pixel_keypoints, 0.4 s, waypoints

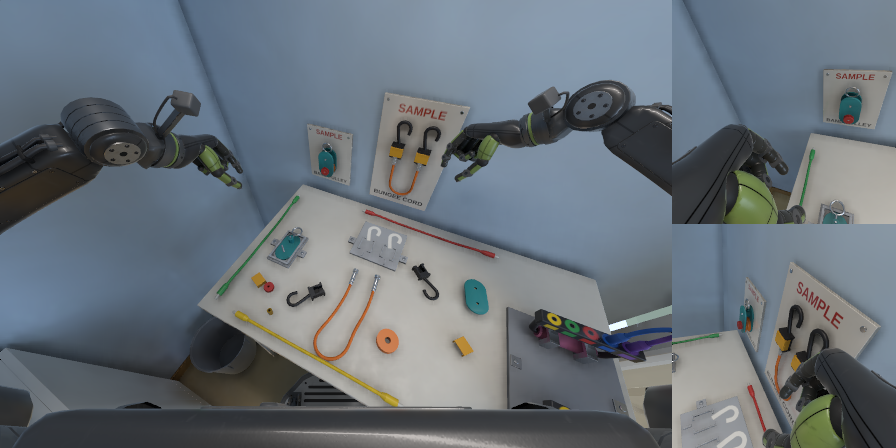R 268 -126 513, -39 65 65, -34 -76 56, 22, tips 15 21 124, 15 72 125, 6 44 74, -10 40 66, -22 39 59. L -220 -107 499, 43 49 76, 22 76 -61, 22, tips 15 -21 124, 15 -73 125, 6 -43 74, -10 -40 66, -22 -39 60. Base. Head 0 50. Camera 1389, 0 -64 -77

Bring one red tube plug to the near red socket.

R620383630581441635578426623t500500500i500499500m500500500r500501499l500500500 L284345408349426412355410409t500500500i500501500m500500500r500500500l501500499
